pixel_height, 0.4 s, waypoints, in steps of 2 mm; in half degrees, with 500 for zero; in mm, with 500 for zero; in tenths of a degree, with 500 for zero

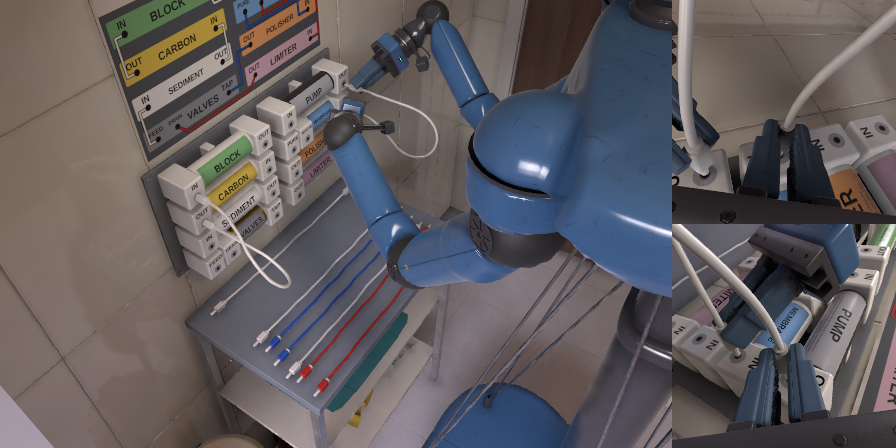R 17 715 1199, -78 52 -36, -33 -82 -46, 13. L 8 782 1182, 14 38 91, -26 91 -34, 13. Base. Camera 1831, -3 70 72, 100 5 0

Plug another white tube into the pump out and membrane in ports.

R348080558500501500487 L345109524499500499487 B499500499
